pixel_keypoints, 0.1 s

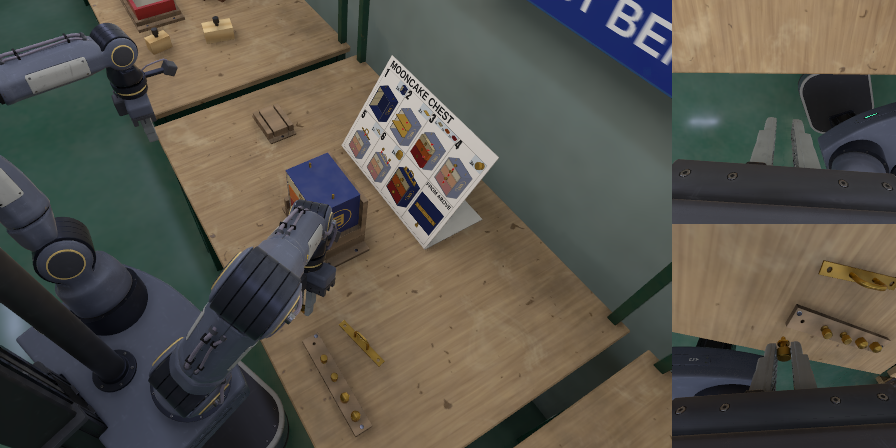R -68 177 1000, -9 83 55, 87 34 -36, 14. L -424 -210 1073, -1 57 82, 43 74 -51, 16. Base. Camera 1023, 0 -57 -82

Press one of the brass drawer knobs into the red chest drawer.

R453530511456591515463596519 L297300500 B500500500
